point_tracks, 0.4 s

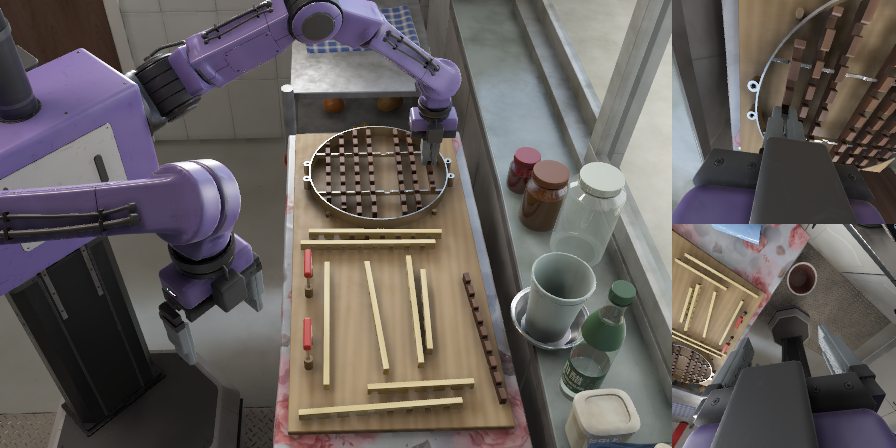R -140 121 826, 1 69 72, -69 53 -50, 94. L 206 -148 1517, 1 68 73, -100 3 -1, 9. Base. Camera 1074, -1 -69 -73
0: (204.5, 258.3, 0.739)
1: (254.3, 295.6, 0.854)
2: (181.5, 352.6, 0.797)
10: (432.9, 113.0, 1.430)
11: (421.4, 156.5, 1.517)
12: (434.3, 156.2, 1.517)
base: (0.000, 0.000, 0.000)

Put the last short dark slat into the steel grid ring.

0: (203.2, 261.9, 0.737)
1: (253.4, 298.7, 0.852)
2: (180.3, 356.2, 0.796)
10: (432.6, 116.6, 1.431)
11: (423.1, 159.7, 1.519)
12: (432.1, 159.6, 1.519)
